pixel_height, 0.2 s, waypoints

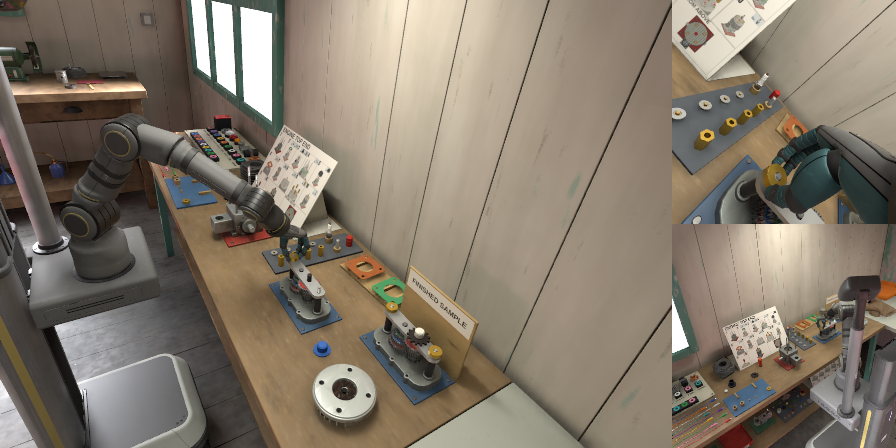R -66 618 865, 0 100 0, 84 0 55, 18, tips 10 23 104, 20 54 106, 5 54 105. Base. Camera 726, 4 51 86, 100 -8 0

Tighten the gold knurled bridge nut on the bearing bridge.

R292254109500525500485t508530487i497482493m500486494 B500500500
